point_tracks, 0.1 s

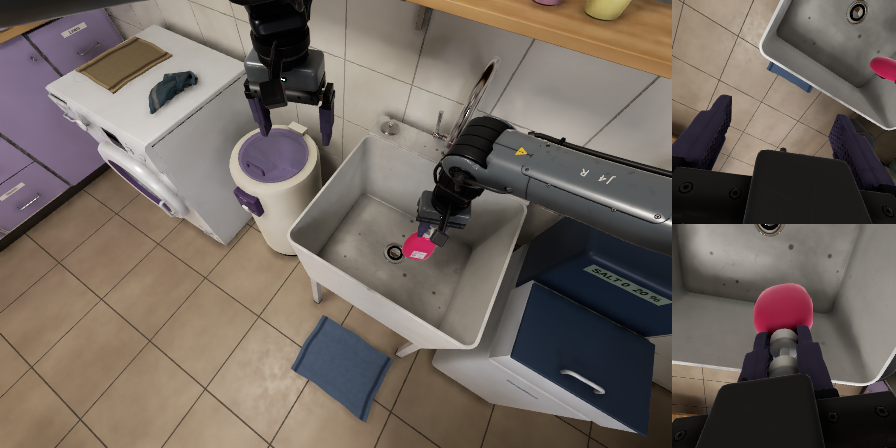R 217 17 653, 0 48 88, 98 18 -10, 25. L -66 -155 462, 0 48 88, 98 18 -10, 94. Base. Camera 1572, 0 -48 -88
0: (446.0, 202.6, 0.548)
1: (418.3, 228.6, 0.656)
2: (437.9, 232.2, 0.651)
10: (283.2, 56.4, 0.356)
11: (328.8, 134.3, 0.456)
12: (262.1, 124.0, 0.467)
base: (0.000, 0.000, 0.000)

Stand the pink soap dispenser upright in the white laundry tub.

0: (441.7, 214.2, 0.596)
1: (418.6, 237.1, 0.703)
2: (432.9, 239.7, 0.699)
10: (283.2, 56.3, 0.356)
11: (328.8, 134.3, 0.456)
12: (262.1, 124.0, 0.467)
